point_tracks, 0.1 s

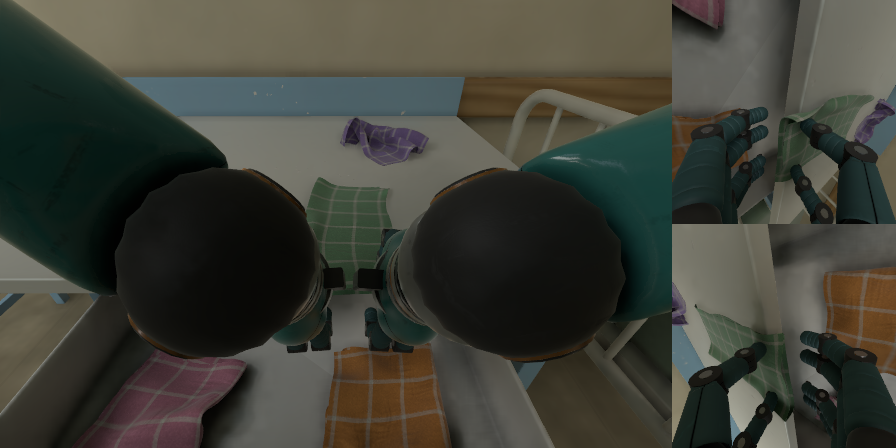R 54 78 349, -6 27 96, -6 96 -27, 37, tips 0 -28 145, 12 26 146, -12 26 146. L -26 77 347, 8 27 96, -7 -96 27, 35, tips 0 27 146, 12 -25 146, -12 -25 147. Base. Head 0 34. Camera 1057, 0 -83 -56
0: (414.4, 282.4, 0.234)
1: (382.3, 266.1, 0.357)
2: (381.4, 316.7, 0.341)
3: (0.000, -0.028, 0.145)
4: (0.012, 0.026, 0.146)
5: (-0.012, 0.026, 0.146)
10: (288.4, 281.9, 0.232)
11: (310.9, 266.4, 0.355)
12: (313.3, 315.7, 0.340)
13: (0.000, 0.027, 0.146)
14: (0.012, -0.025, 0.146)
15: (-0.012, -0.025, 0.147)
base: (0.000, 0.000, 0.000)
head: (0.000, 0.599)

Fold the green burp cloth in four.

0: (414.8, 282.1, 0.234)
1: (382.6, 267.6, 0.357)
2: (381.8, 315.8, 0.342)
3: (0.000, -0.027, 0.146)
4: (0.012, 0.025, 0.147)
5: (-0.012, 0.025, 0.146)
10: (288.3, 280.8, 0.232)
11: (310.9, 266.6, 0.354)
12: (313.2, 314.1, 0.340)
13: (0.000, 0.025, 0.146)
15: (-0.012, -0.024, 0.147)
